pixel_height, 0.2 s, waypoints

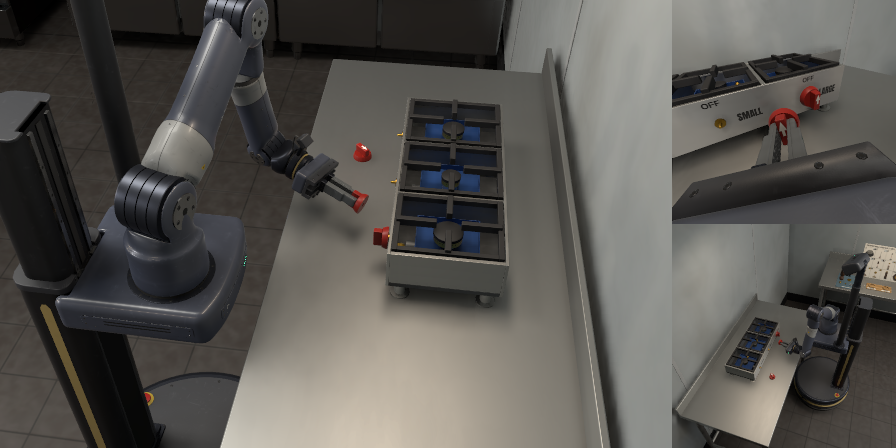R 31 1003 1183, 83 25 -49, -46 -19 -87, 12. Base. Camera 1095, 0 67 74, 100 0 0

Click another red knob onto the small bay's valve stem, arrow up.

R352185084506475478488 B500500500
